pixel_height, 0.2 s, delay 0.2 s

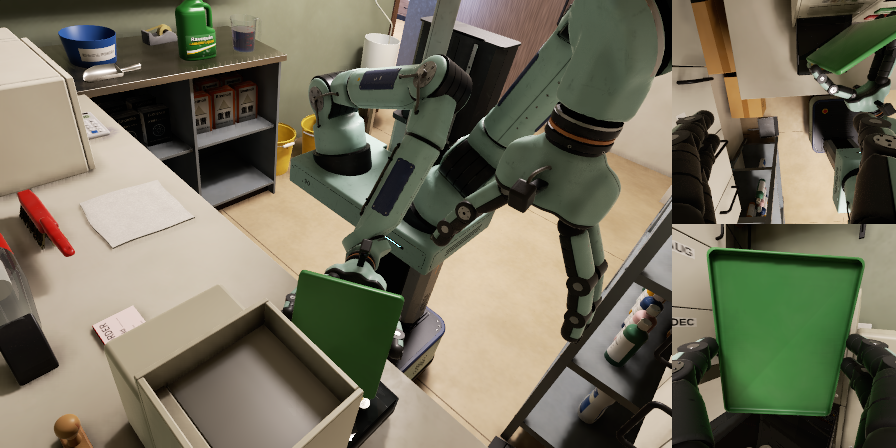R 72 534 413, -23 -19 -95, -97 0 24, 145, tips 0 -87 176, 15 80 178, -15 80 178. L 249 344 371, 0 100 0, -71 0 71, 152, tips 0 92 177, 15 -91 178, -15 -91 178. Camera 706, 8 62 78, 99 -12 0

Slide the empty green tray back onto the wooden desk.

R315304183511504497485t500515504i500488503m500488503 L505271363
